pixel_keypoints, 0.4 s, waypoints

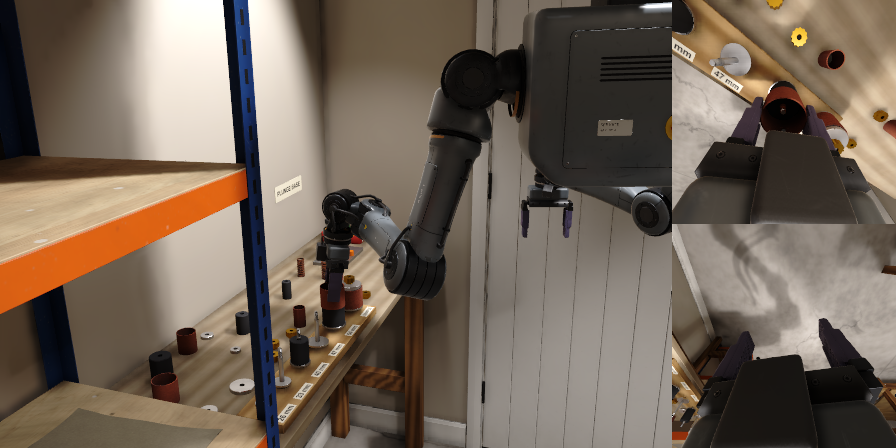R 550 21 1625, 4 96 28, 99 0 -14, 94. L -9 158 1458, -10 96 26, -11 -27 96, 57. Base. Camera 668, -4 -96 -27

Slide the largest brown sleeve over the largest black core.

R709444500 L500535503493598500497615506 B500500500
